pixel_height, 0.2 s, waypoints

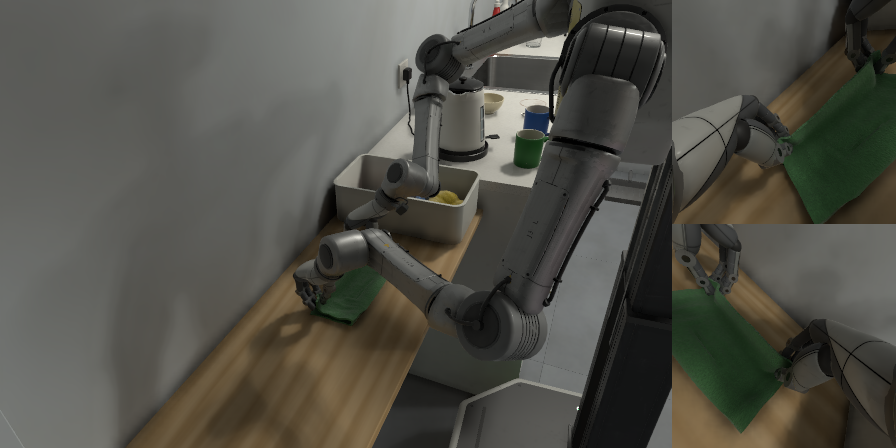R 18 787 1086, -1 100 -9, -99 0 12, 0, tips 18 48 132, 26 60 134, 6 59 135, -11 55 131. L -81 788 909, 6 100 6, 74 0 -68, 0, tips 19 -50 131, 24 -65 136, 6 -60 135, -11 -56 131. Camera 818, -3 54 84, 100 6 0

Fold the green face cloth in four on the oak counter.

R361252031t501516491i497490495m500495497r500503500 L321299030t500487493i498515495m500506497r500496500
